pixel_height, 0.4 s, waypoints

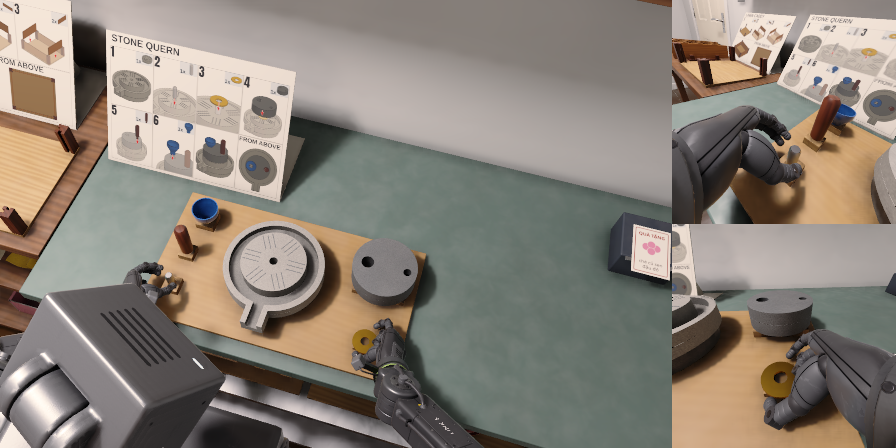R 82 1196 463, -53 75 39, 59 0 81, 40, tips 13 3 97, 13 75 98, 6 37 63, -9 34 55, -18 32 50. L -320 1161 576, 55 65 53, 70 0 -72, 34, tips 13 -16 104, 20 -62 105, 5 -62 105, -8 -34 56, -17 -32 50. Base. Camera 1219, 2 85 52, 100 -2 0

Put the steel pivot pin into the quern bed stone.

R362338017500500500499t500501498i500499498m500500500r500500500l500500500 L166277052500500500499t500499500i500500500m500501500r500500500l500500500 B500500500
